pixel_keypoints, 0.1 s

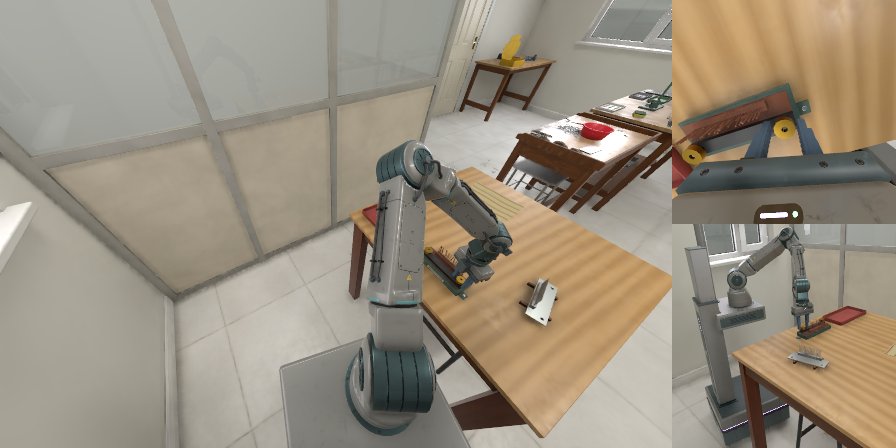R 431 191 773, 0 70 71, 25 69 -68, 37. Base. Camera 1514, 0 -70 -71

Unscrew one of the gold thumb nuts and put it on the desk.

R638550500621578484625585516 B500500500
